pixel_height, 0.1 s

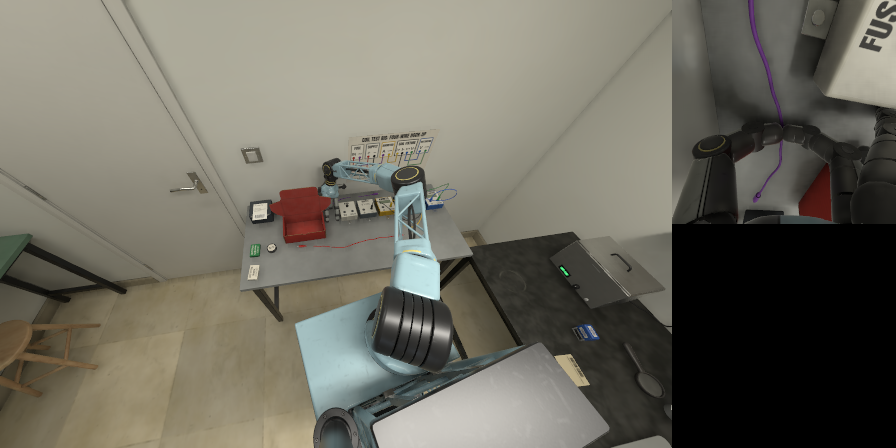R -58 1020 891, -15 99 -8, 31 -3 -95, 0, tips 0 -12 158, 30 119 162, 0 6 160, -30 115 164. Camera 1026, 0 80 60, 100 0 0

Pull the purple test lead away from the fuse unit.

R326205007500502499500t500516489i500493505m500475481r500492505
